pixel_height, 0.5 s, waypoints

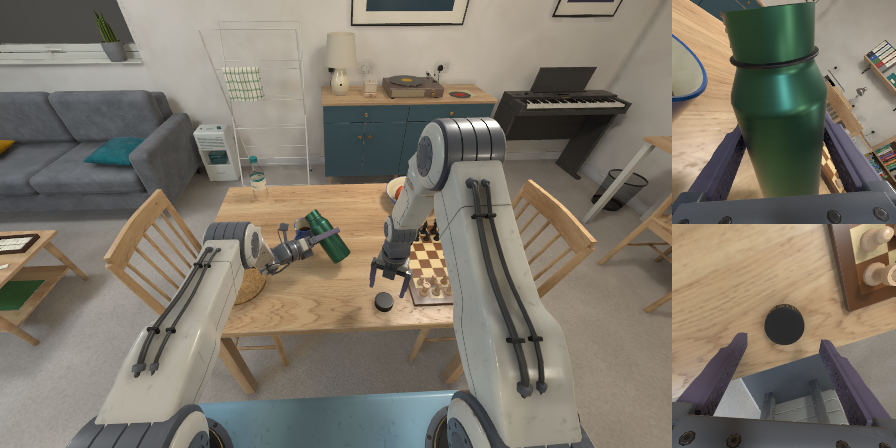R 151 676 459, 0 100 0, 92 0 -39, 80. L -18 657 669, 78 13 61, 45 -79 -41, 69. Camera 763, 0 67 74, 100 0 0

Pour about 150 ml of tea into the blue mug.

R386287087 L314225160528498532490
